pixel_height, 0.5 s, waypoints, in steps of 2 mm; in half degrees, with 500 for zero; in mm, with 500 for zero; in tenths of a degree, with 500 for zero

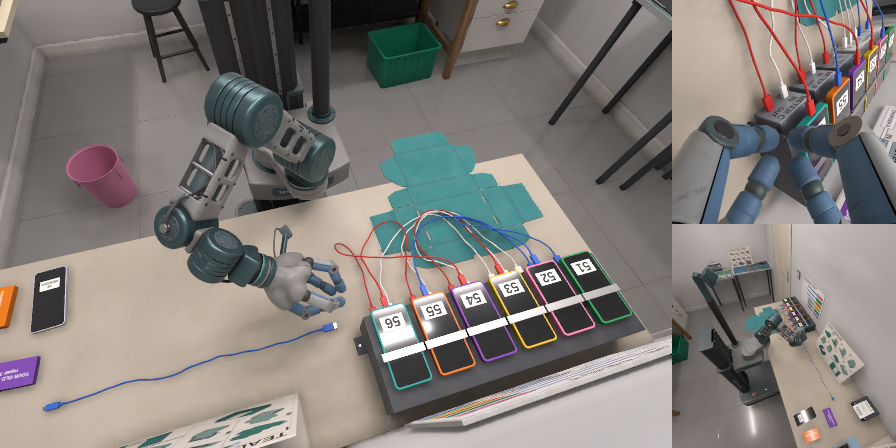R 11 710 242, 76 65 -4, 42 -54 -73, 20, tips 0 -19 157, 19 0 157, 0 20 157, -19 0 157. Base. Camera 1668, 2 86 50, 100 -2 0

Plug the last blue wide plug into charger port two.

R313331446499471499499t500501499i499500499m500499499r501500499 B500500500
